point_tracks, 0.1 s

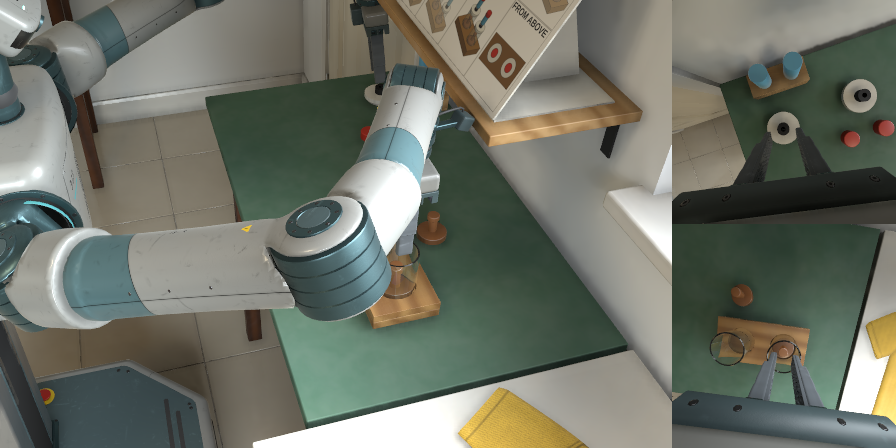R 98 23 1176, -2 75 66, 28 63 -72, 27. L 92 -334 1672, 12 74 66, 11 65 -75, 44. Base. Camera 1720, 1 -75 -66
0: (404.8, 175.8, 1.097)
1: (393.8, 228.2, 1.193)
2: (404.2, 248.0, 1.159)
10: (372.6, 19.3, 1.592)
11: (379.6, 77.2, 1.648)
12: (375.2, 62.5, 1.696)
base: (0.000, 0.000, 0.000)

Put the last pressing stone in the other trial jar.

0: (406.4, 168.8, 1.105)
1: (398.6, 219.9, 1.203)
2: (410.0, 240.9, 1.167)
10: (372.5, 19.3, 1.592)
11: (379.6, 77.2, 1.648)
12: (375.1, 62.5, 1.695)
